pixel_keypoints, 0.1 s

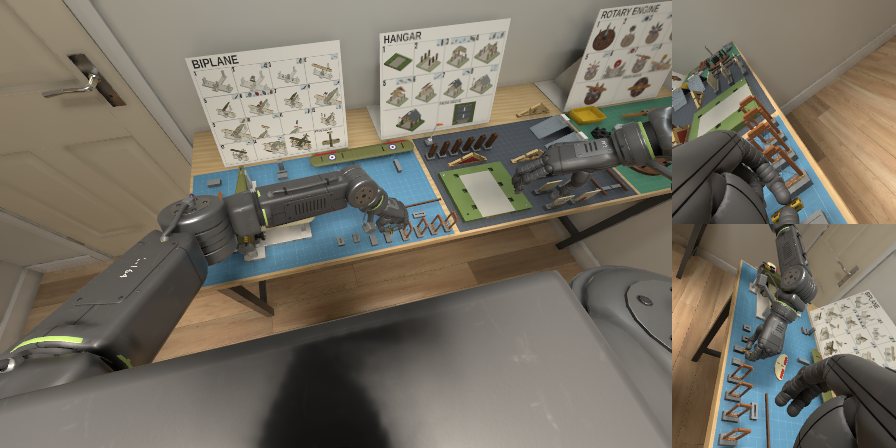R 383 -64 463, 1 48 88, -95 -26 15, 50, tips 13 8 104, 20 70 105, 5 70 105, -8 34 55, -18 33 50. L 145 17 640, 4 59 81, -97 20 -10, 0, tips 15 -30 91, 16 -46 92, 6 -37 54, -8 -34 49, -18 -34 45. Base. Head -12 62. Camera 1424, 0 -47 -88

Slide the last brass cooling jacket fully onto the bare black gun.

R757377500720457499677441501t500500500i500500500m500500500r500500499l500500500 L557463493547510494554508493t501495498i501505498m500500500r500500500l500500500 B500500500
